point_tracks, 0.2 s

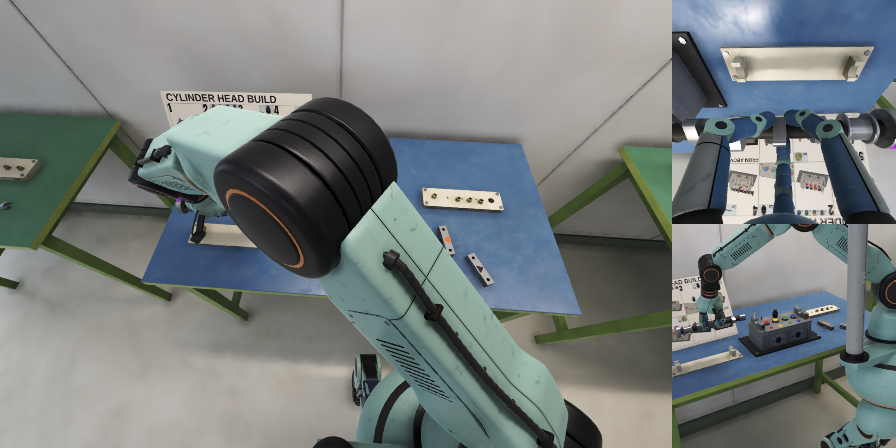R -270 -40 676, 2 18 98, -82 -55 12, 23, tips 0 -20 144, 12 1 148, -23 12 146. Base. Camera 736, 0 -49 -87
0: (203.2, 193.0, 0.558)
1: (233.9, 211.8, 0.673)
2: (220.7, 202.4, 0.678)
3: (0.000, -0.020, 0.144)
4: (0.012, 0.001, 0.148)
5: (-0.023, 0.012, 0.146)
base: (0.000, 0.000, 0.000)

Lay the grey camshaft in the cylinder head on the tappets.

0: (220.7, 185.2, 0.536)
1: (247.4, 204.7, 0.652)
2: (238.3, 198.4, 0.656)
3: (0.000, -0.001, 0.134)
4: (-0.025, -0.011, 0.119)
5: (0.008, -0.004, 0.126)
